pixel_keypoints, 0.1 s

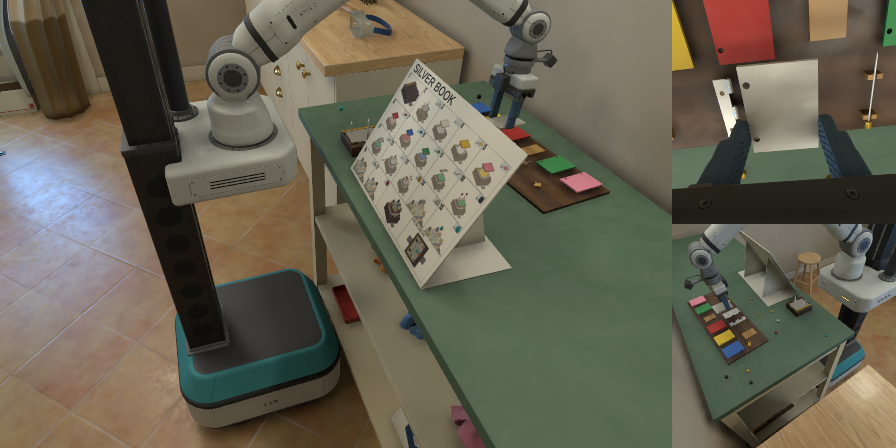R 417 -265 1184, -7 81 58, 37 56 -74, 55. Base. Camera 1506, -1 -77 -64

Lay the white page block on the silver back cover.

R654263513633327508648341514
